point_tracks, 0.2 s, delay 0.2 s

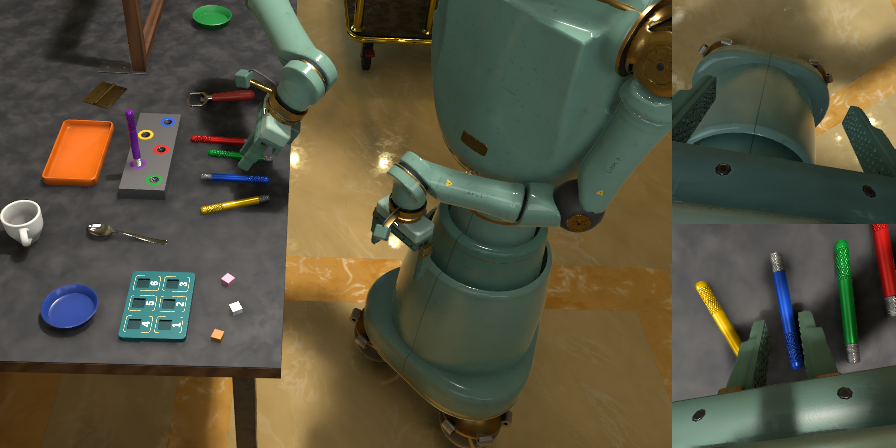R -161 -121 1291, -56 58 59, 0 -71 70, 26. L 121 62 1415, -7 69 72, -65 -58 50, 110. Camera 1712, 7 -69 -72
0: (280.2, 111.3, 1.220)
1: (244.5, 164.2, 1.275)
2: (246.8, 147.7, 1.307)
10: (404.7, 211.2, 1.329)
11: (374.1, 234.9, 1.447)
12: (419.6, 274.1, 1.383)

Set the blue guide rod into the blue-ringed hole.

0: (279.9, 119.9, 1.233)
1: (244.6, 171.9, 1.287)
2: (246.9, 155.3, 1.320)
10: (404.9, 211.3, 1.329)
11: (374.2, 235.0, 1.447)
12: (419.7, 274.1, 1.383)
